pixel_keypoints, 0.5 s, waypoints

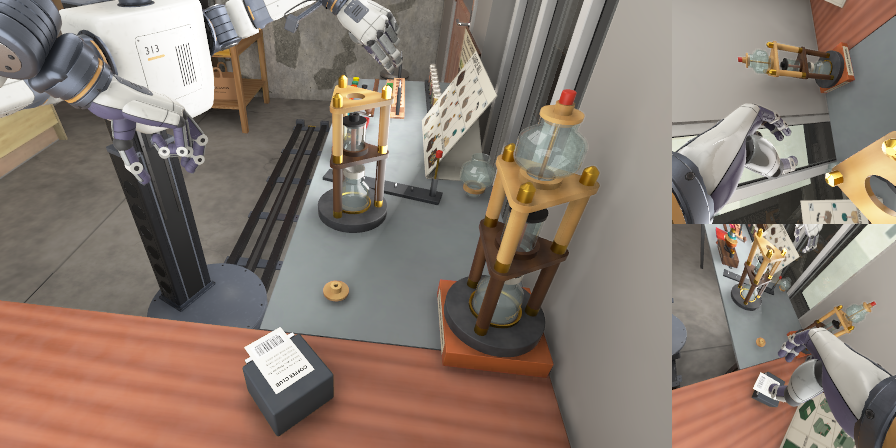R -234 -78 569, 0 79 61, 80 -37 47, 45, tips 15 16 124, 24 77 126, 6 77 125, -10 40 66, -21 39 59. L 106 -341 870, 58 43 69, -45 -54 71, 33, tips 15 -23 125, 24 -71 126, 7 -71 125, -10 -41 65, -21 -39 59. Base. Camera 710, 0 -79 -61

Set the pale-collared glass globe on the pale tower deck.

R305284500304427498354403502t500500500i501500500m500500500r500500500l500500500 L585221620595272619619289596t500518500i500482500m500482500r500500500l500500500 B500500500
